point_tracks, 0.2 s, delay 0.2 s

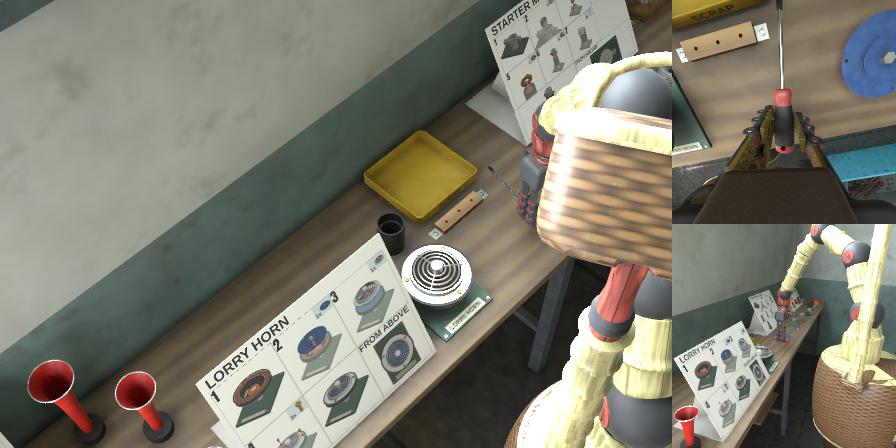R 417 -29 1797, 6 57 82, 85 -46 26, 32. Base. Camera 1552, -7 -57 -82
0: (543.3, 173.2, 1.699)
1: (525.6, 214.7, 1.790)
2: (545.2, 203.3, 1.804)
base: (0.000, 0.000, 0.000)

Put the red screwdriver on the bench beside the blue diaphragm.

0: (559.6, 184.2, 1.734)
1: (548.1, 221.0, 1.829)
2: (555.2, 216.1, 1.835)
